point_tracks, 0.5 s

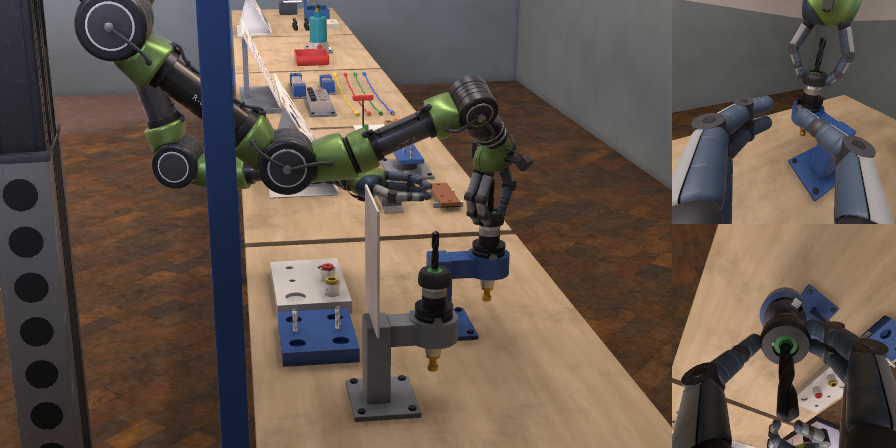R 293 -20 1888, 1 94 33, -69 25 -68, 44, tips 0 -31 145, 12 29 146, -12 31 147. L 169 -61 2012, 90 21 -37, -42 32 -85, 24, tips 0 21 145, 12 -20 146, -12 -20 147. Base. Camera 1640, -1 -94 -33
0: (493.2, 150.7, 1.849)
1: (500.5, 208.4, 1.910)
2: (480.5, 216.5, 1.866)
3: (0.000, -0.031, 0.145)
4: (0.012, 0.029, 0.146)
5: (-0.012, 0.031, 0.147)
10: (364.6, 180.6, 2.056)
11: (415.6, 195.7, 1.994)
12: (423.2, 189.2, 2.030)
13: (0.000, 0.021, 0.145)
14: (0.012, -0.020, 0.146)
15: (-0.012, -0.020, 0.147)
base: (0.000, 0.000, 0.000)

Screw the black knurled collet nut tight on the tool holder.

0: (492.2, 150.0, 1.850)
1: (504.3, 209.3, 1.901)
2: (475.4, 214.0, 1.878)
3: (0.000, -0.032, 0.145)
4: (0.012, 0.030, 0.146)
5: (-0.012, 0.032, 0.147)
10: (364.4, 180.4, 2.056)
11: (415.4, 195.5, 1.994)
12: (423.0, 189.0, 2.031)
15: (-0.012, -0.020, 0.146)
